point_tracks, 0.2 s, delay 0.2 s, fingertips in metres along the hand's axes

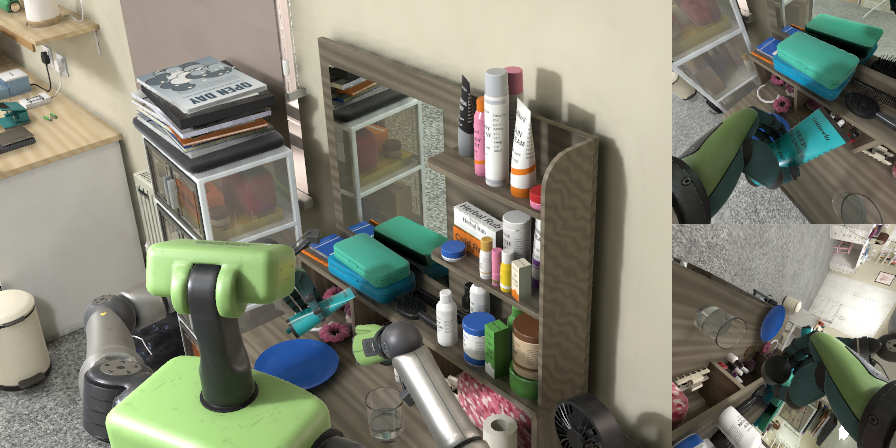R 100 247 1968, 38 1 92, -90 23 37, 29, tips 14 26 124, 21 74 125, 4 66 125, -12 64 122, -28 66 109. L -35 183 2126, 53 80 28, 11 26 -96, 47, tips 15 -14 124, 20 -76 126, 4 -75 125, -13 -74 121, -27 -71 109. Camera 1413, -9 -87 -48
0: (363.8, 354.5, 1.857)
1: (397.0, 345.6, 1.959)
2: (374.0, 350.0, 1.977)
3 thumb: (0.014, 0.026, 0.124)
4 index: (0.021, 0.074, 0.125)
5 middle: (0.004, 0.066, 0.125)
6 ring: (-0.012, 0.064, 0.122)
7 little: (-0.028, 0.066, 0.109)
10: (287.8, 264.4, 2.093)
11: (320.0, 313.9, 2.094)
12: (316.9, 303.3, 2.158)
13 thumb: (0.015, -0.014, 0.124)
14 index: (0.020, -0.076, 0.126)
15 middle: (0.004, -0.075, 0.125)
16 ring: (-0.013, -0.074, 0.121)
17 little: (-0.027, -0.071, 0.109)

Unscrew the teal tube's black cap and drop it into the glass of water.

0: (366.6, 347.5, 1.906)
1: (393.1, 363.2, 2.003)
2: (376.7, 365.0, 2.014)
3 thumb: (0.017, 0.047, 0.118)
4 index: (0.020, 0.052, 0.119)
7 little: (-0.028, 0.067, 0.109)
10: (289.6, 282.8, 2.166)
11: (307.1, 334.8, 2.184)
12: (305.2, 324.8, 2.232)
13 thumb: (0.017, -0.056, 0.111)
14 index: (0.020, -0.053, 0.120)
15 middle: (0.004, -0.063, 0.121)
16 ring: (-0.012, -0.069, 0.120)
